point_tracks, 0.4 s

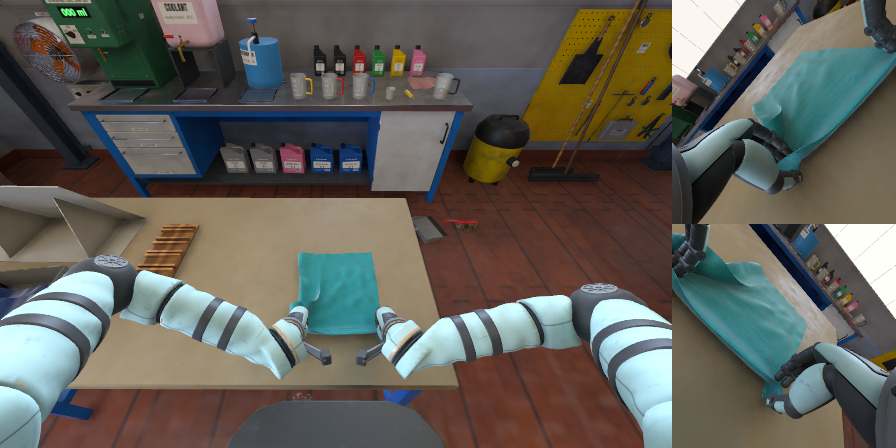R 111 264 629, 0 69 72, 0 -72 69, 19, tips 12 24 104, 18 55 105, 4 55 105. L -81 263 631, 0 69 73, -1 73 -69, 18, tips 13 -24 104, 17 -54 105, 3 -55 105. Base. Head 0 45. Camera 1503, 0 -69 -72
0: (387.1, 308.1, 0.542)
1: (380.9, 338.2, 0.615)
2: (378.9, 322.3, 0.642)
3: (0.012, 0.024, 0.104)
4: (0.018, 0.055, 0.105)
5: (0.004, 0.055, 0.105)
10: (296.8, 307.6, 0.544)
11: (301.5, 337.3, 0.618)
12: (302.9, 321.6, 0.644)
13: (0.013, -0.024, 0.104)
14: (0.017, -0.054, 0.105)
15: (0.003, -0.055, 0.105)
base: (0.000, 0.000, 0.000)
head: (0.001, 0.785)

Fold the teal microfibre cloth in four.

0: (387.2, 310.3, 0.539)
1: (381.2, 343.3, 0.608)
2: (378.7, 321.6, 0.644)
3: (0.012, 0.015, 0.104)
4: (0.018, 0.064, 0.105)
5: (0.004, 0.063, 0.105)
10: (296.5, 309.9, 0.541)
11: (301.0, 342.0, 0.611)
12: (302.8, 321.4, 0.645)
13: (0.012, -0.017, 0.104)
14: (0.017, -0.062, 0.106)
15: (0.003, -0.062, 0.105)
